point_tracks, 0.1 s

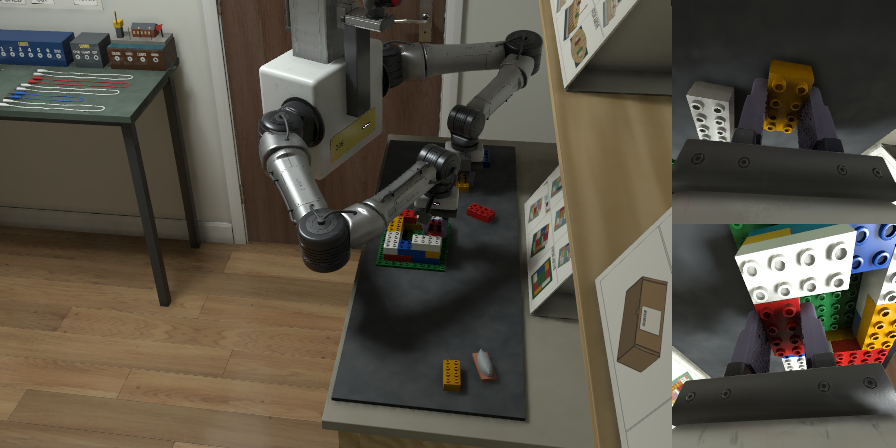R 230 10 1779, 4 81 58, -98 -8 17, 30. L 333 -116 2028, 3 81 58, 100 3 -10, 30. Base. Camera 1119, -3 -81 -58
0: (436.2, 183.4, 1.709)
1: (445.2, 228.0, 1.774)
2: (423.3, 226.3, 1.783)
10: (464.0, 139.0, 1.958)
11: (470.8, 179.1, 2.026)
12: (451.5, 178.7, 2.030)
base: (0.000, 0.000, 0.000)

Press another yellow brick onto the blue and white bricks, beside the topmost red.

0: (436.3, 186.3, 1.714)
1: (443.1, 230.7, 1.780)
2: (425.2, 229.3, 1.787)
10: (463.6, 138.8, 1.959)
11: (468.7, 178.8, 2.027)
12: (452.8, 178.5, 2.031)
